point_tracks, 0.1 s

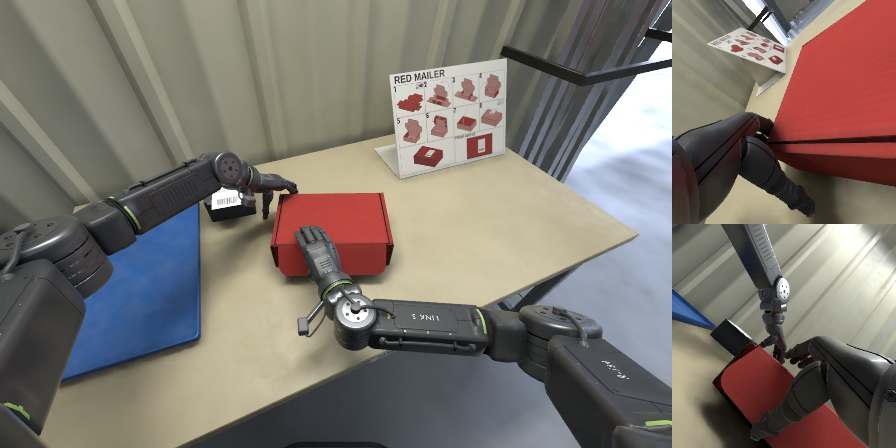R -64 66 600, -31 -2 95, -29 -95 -12, 81, tips 14 -11 103, 18 89 104, 4 89 105, -11 90 102, -24 88 85. L -144 -47 729, 7 63 77, -75 55 -38, 81, tips 13 11 103, 17 -90 103, 4 -89 105, -11 -90 103, -23 -85 87. Base. Head 0 47. Camera 1336, 0 -68 -73
0: (319.7, 262.1, 0.486)
1: (312.2, 275.1, 0.606)
2: (298.3, 231.5, 0.594)
3: (0.014, -0.011, 0.103)
4: (0.018, 0.089, 0.104)
5: (0.004, 0.089, 0.105)
6: (-0.011, 0.090, 0.102)
7: (-0.024, 0.088, 0.085)
10: (268.6, 169.3, 0.637)
11: (264.1, 215.2, 0.710)
12: (295.5, 195.2, 0.749)
13: (0.013, 0.011, 0.103)
14: (0.017, -0.090, 0.103)
15: (0.004, -0.089, 0.105)
16: (-0.011, -0.090, 0.103)
17: (-0.023, -0.085, 0.087)
base: (0.000, 0.000, 0.000)
head: (0.002, 0.822)

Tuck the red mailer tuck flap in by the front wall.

0: (322.8, 271.7, 0.498)
1: (313.2, 277.4, 0.620)
2: (300.3, 235.3, 0.600)
3: (0.014, -0.012, 0.103)
4: (0.017, 0.089, 0.105)
10: (268.7, 169.5, 0.637)
11: (264.0, 215.3, 0.711)
12: (295.5, 195.5, 0.749)
14: (0.018, -0.088, 0.104)
17: (-0.023, -0.088, 0.086)
head: (-0.001, 0.822)
